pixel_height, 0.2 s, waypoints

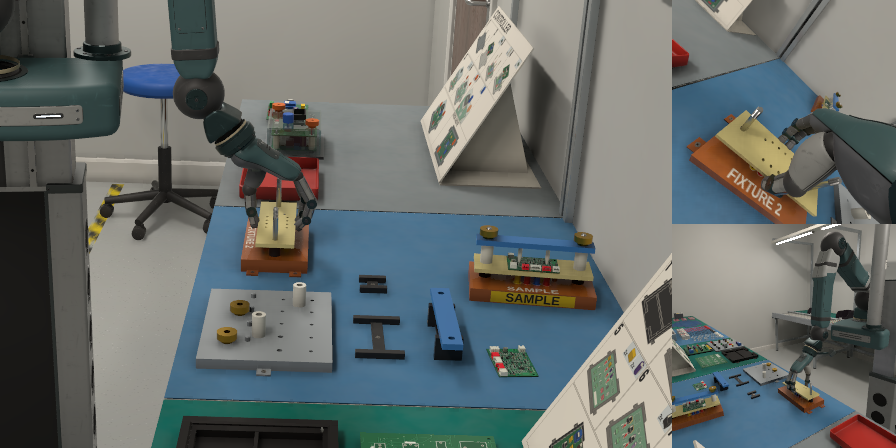R -66 629 1635, 3 100 1, 100 -3 1, 52, tips 15 13 124, 24 80 125, 7 80 126. Base. Camera 679, 1 36 93, 100 -4 0

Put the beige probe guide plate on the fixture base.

R276222046500500500485t503531493i499486498m499484496 B500500500
